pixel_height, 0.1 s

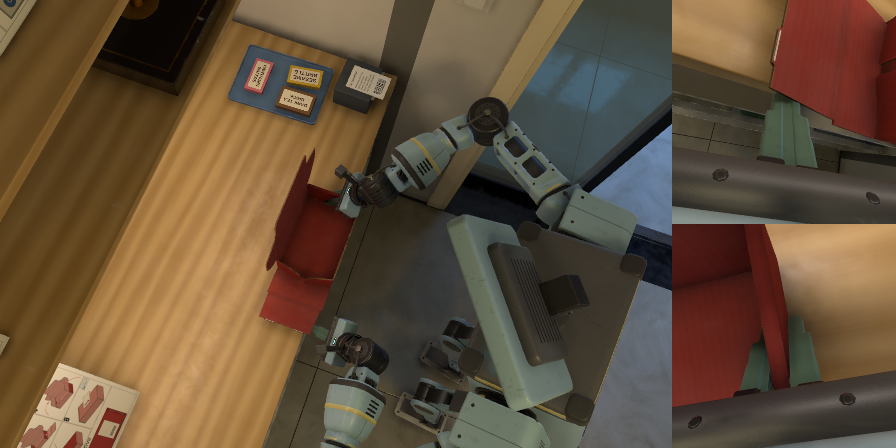R 98 1564 631, -54 82 19, 33 0 94, 9. L 60 1567 273, -57 71 42, 31 -28 91, 0. Base. Camera 1591, 7 94 34, 100 -7 0

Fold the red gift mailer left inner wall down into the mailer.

R330199026500499500491 L318318060516501495500 B500500500
